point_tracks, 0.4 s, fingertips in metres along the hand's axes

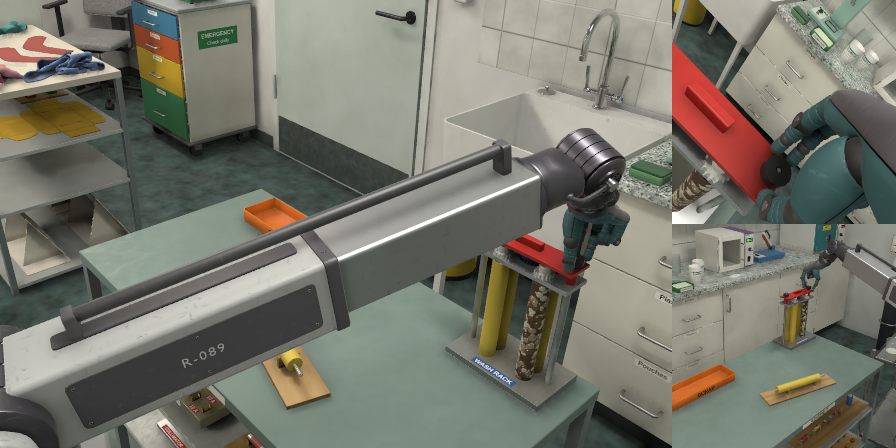R 368 51 1034, -3 87 49, 61 -37 70, 33, tips 16 24 121, 24 72 123, 5 71 123, -8 29 68, -17 31 59. Base. Camera 818, 2 -87 -49
0: (592.1, 185.9, 0.975)
1: (569.0, 263.5, 1.016)
2: (581.6, 249.3, 1.053)
3 thumb: (0.016, 0.024, 0.121)
4 index: (0.024, 0.072, 0.123)
5 middle: (0.005, 0.071, 0.123)
6 ring: (-0.008, 0.029, 0.068)
7 little: (-0.017, 0.031, 0.059)
base: (0.000, 0.000, 0.000)

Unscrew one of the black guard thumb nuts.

0: (589.8, 185.7, 0.977)
1: (557.4, 256.6, 1.033)
2: (591.2, 255.4, 1.038)
3 thumb: (0.015, 0.024, 0.121)
5 middle: (0.006, 0.071, 0.123)
6 ring: (-0.008, 0.031, 0.075)
7 little: (-0.018, 0.032, 0.067)
